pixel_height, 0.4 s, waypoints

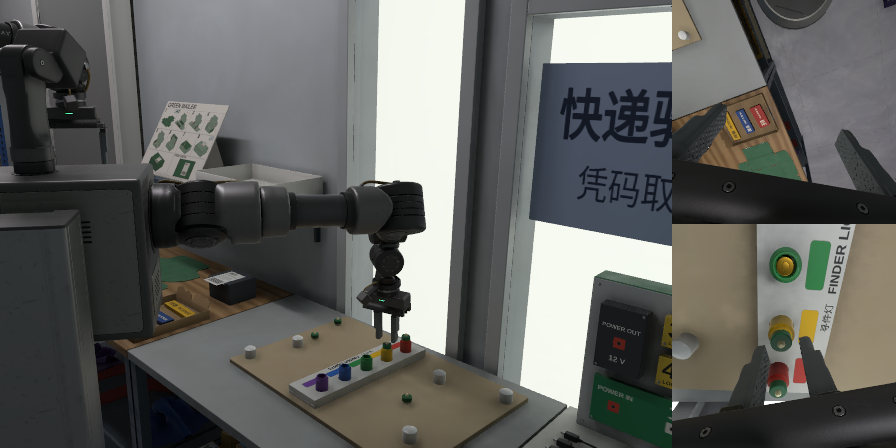R 131 638 1349, 3 100 6, -85 0 52, 32. L -597 197 1340, 0 100 0, -98 0 -19, 110. Base. Camera 737, 0 25 97, 100 0 0

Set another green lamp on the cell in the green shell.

R357317086499500500505 L076159540 B500500500
